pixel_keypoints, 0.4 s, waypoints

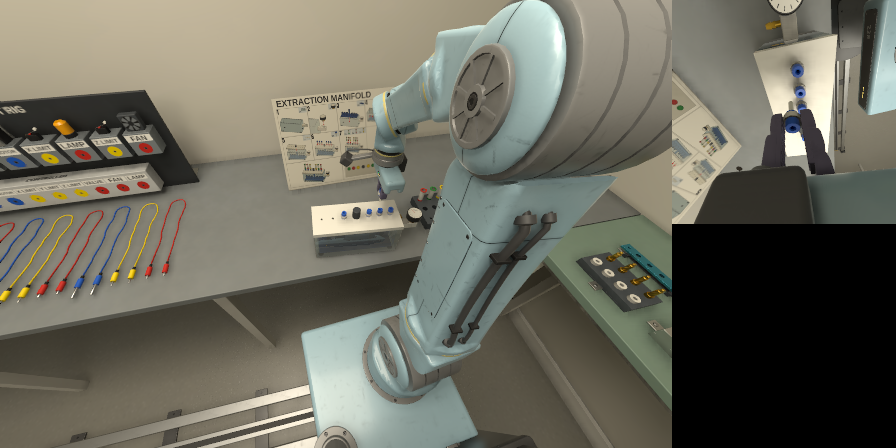R 115 -91 596, 1 62 79, 14 78 -61, 17. Base. Head -15 52. Camera 608, 0 -62 -79

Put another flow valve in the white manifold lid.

R502396473501450474503463481 B500500500
